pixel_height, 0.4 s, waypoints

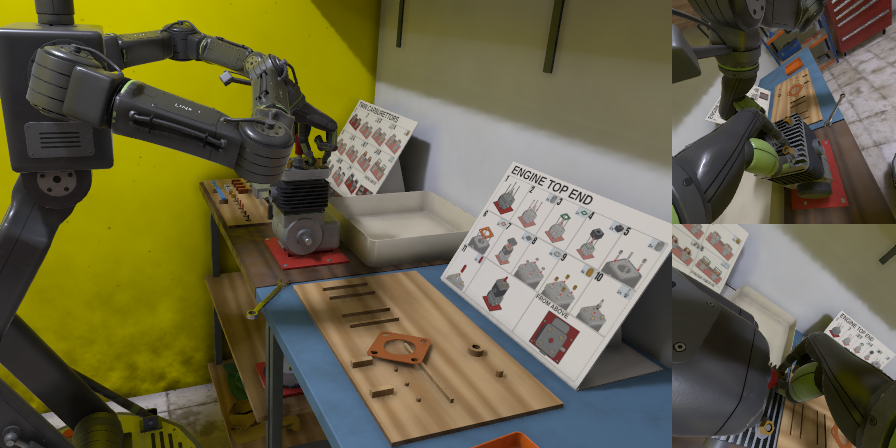R -25 319 1265, 5 100 8, 96 -7 29, 3, tips 15 33 124, 16 60 126, 7 44 74, -10 40 66, -21 39 60. L -115 317 1308, 6 98 -17, -56 18 81, 3, tips 15 -34 125, 16 -60 126, 7 -44 74, -10 -40 66, -21 -39 60. Base. Camera 559, 2 35 94, 100 -4 0

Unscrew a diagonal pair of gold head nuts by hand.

R318158240500476500497t500507498i502491497m500500498r500500498l500500498 L279151241500476501497t500490496i502513496m500500498r500500498l500500498
